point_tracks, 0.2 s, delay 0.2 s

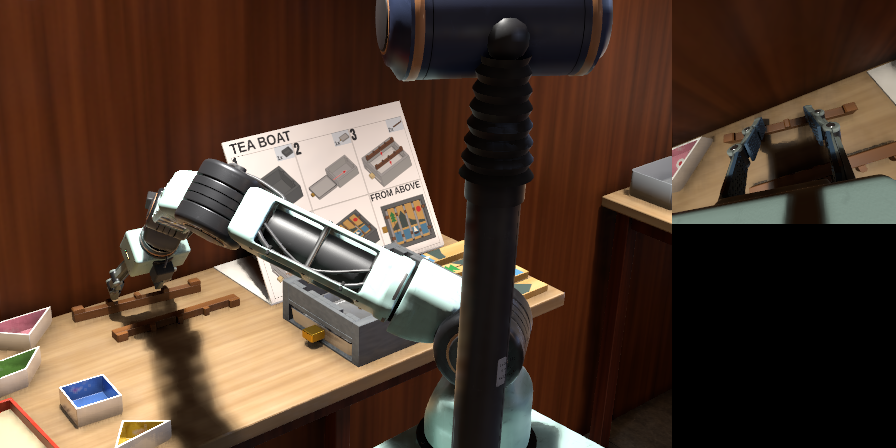R -350 105 1967, -34 43 83, 86 -21 46, 69. Base. Camera 943, 1 -91 -40
0: (150.0, 255.2, 1.867)
1: (111.7, 288.9, 1.947)
2: (159.8, 277.2, 1.988)
base: (0.000, 0.000, 0.000)

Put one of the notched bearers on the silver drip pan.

0: (150.1, 256.0, 1.868)
1: (122.3, 287.1, 1.956)
2: (149.5, 280.4, 1.979)
